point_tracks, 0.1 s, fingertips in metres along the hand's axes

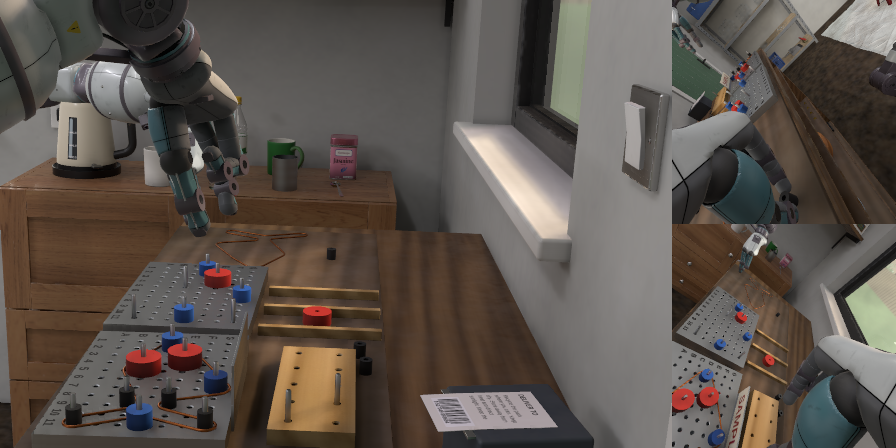R -126 -18 919, 17 96 23, 27 -27 92, 32, tips 21 22 153, 21 95 155, 8 54 92. L -262 -9 1672, 17 96 22, -2 -22 98, 2, tips 21 -41 153, 24 -73 155, 9 -54 92. Camera 463, 4 -97 -25
0: (187.1, 89.2, 0.891)
1: (201.3, 212.5, 0.895)
2: (221.7, 199.5, 0.943)
3 thumb: (0.021, 0.022, 0.153)
4 index: (0.021, 0.095, 0.155)
5 middle: (0.008, 0.054, 0.092)
10: (180.4, 155.2, 1.646)
11: (194.6, 217.0, 1.683)
12: (193.0, 219.6, 1.661)
13 thumb: (0.021, -0.041, 0.153)
14 index: (0.024, -0.073, 0.155)
15 middle: (0.009, -0.054, 0.092)

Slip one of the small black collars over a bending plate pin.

0: (186.9, 89.2, 0.891)
1: (201.1, 212.5, 0.895)
2: (221.4, 199.5, 0.943)
4 index: (0.021, 0.094, 0.155)
5 middle: (0.008, 0.054, 0.093)
10: (178.4, 147.8, 1.618)
11: (192.8, 211.0, 1.654)
12: (191.3, 213.2, 1.635)
13 thumb: (0.022, -0.049, 0.151)
14 index: (0.025, -0.067, 0.153)
15 middle: (0.009, -0.053, 0.088)
